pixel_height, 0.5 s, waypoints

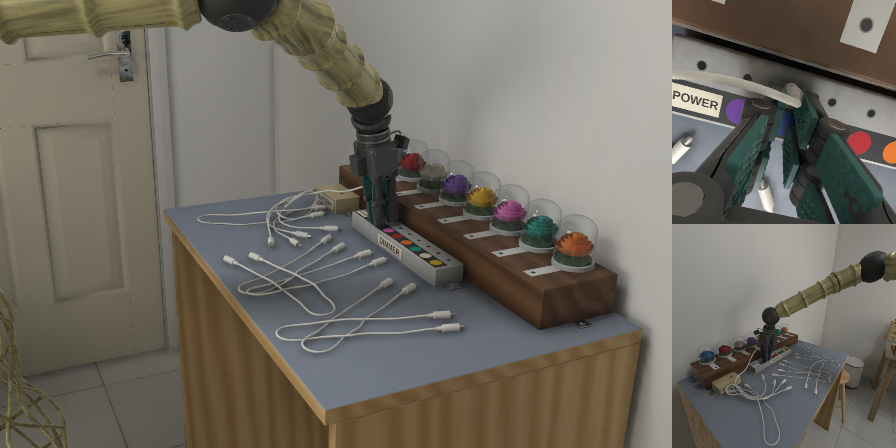R 98 532 1476, 14 99 7, 42 1 -91, 11. Base. Camera 591, 1 35 94, 100 -1 0

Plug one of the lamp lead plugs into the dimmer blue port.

R381211060499499500511 B500500500
